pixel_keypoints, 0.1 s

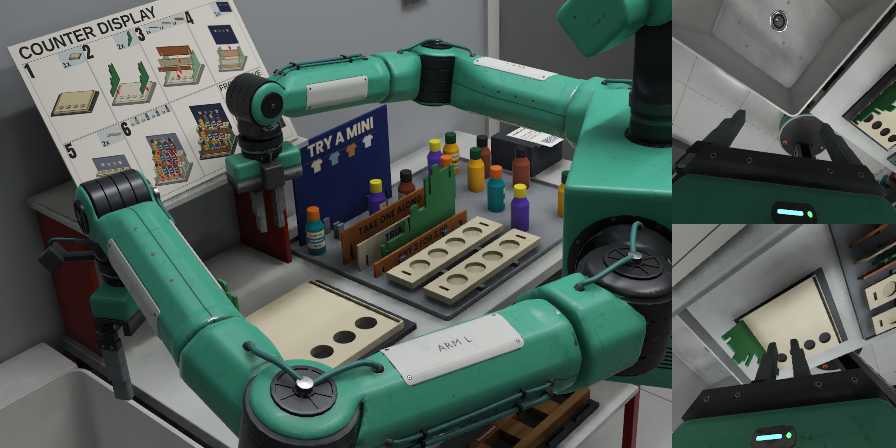R -106 -5 1589, 7 88 46, 89 -27 37, 20. L -228 164 1192, 8 88 46, 32 -46 83, 110. Base. Camera 939, -8 -88 -46

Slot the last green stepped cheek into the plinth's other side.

R453372525450475526473468522 L295574500 B500500500
